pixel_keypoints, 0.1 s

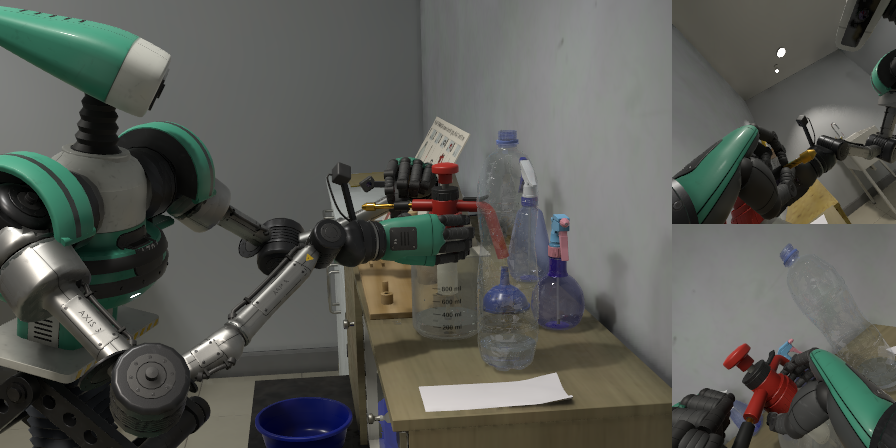R 171 1 1361, 51 -6 86, 86 -1 -51, 51, tips 15 13 124, 21 79 126, 4 79 126, -12 78 121, -28 85 109. L 93 -27 1380, -21 65 -73, 15 76 63, 0, tips 20 -35 107, 21 -54 108, 7 -45 63, -10 -43 56, -22 -42 51. Base. Camera 1331, -5 -98 -21

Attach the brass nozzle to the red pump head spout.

R574507500590499498622499503t500515498i500490499m500492498r499499500l500500500 L568407500557483501556464499t499503500i500498500m500500501r500500500l500500500 B500500500
